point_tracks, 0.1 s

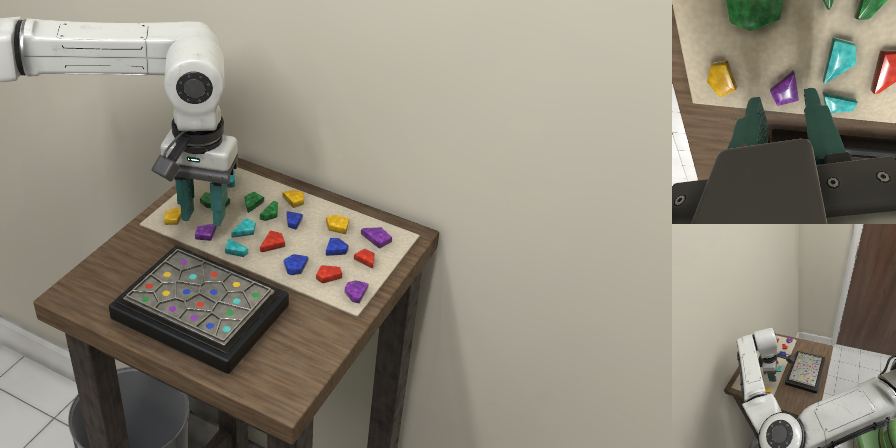R -191 -18 1262, -5 78 63, 98 16 -12, 36. Base. Camera 836, 4 -78 -63
0: (198.0, 140.8, 1.187)
1: (183.6, 207.5, 1.265)
2: (221.2, 213.6, 1.258)
base: (0.000, 0.000, 0.000)

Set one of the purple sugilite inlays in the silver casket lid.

0: (197.7, 141.5, 1.188)
1: (183.7, 207.8, 1.267)
2: (221.3, 213.8, 1.260)
